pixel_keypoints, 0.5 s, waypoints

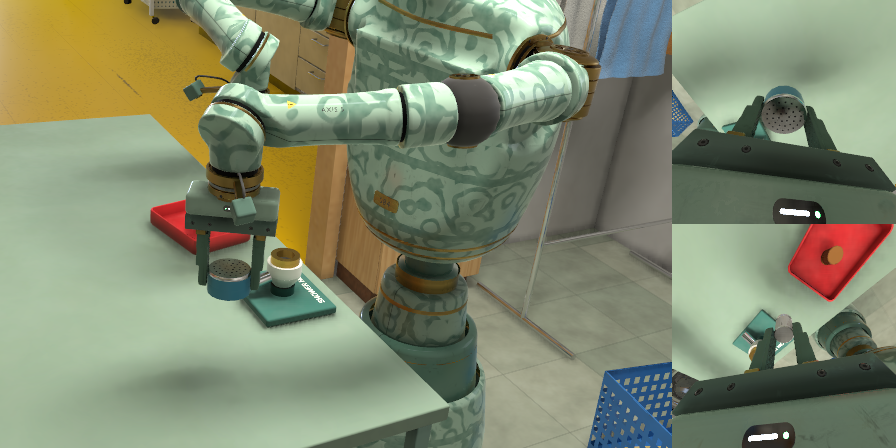R -151 -67 1416, -12 90 43, 5 -43 90, 25. L -136 67 1155, -10 90 43, -100 -9 -3, 55. Camera 722, 11 -90 -43

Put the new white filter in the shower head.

R459364450450484452453469450 L398449500368572500418579500
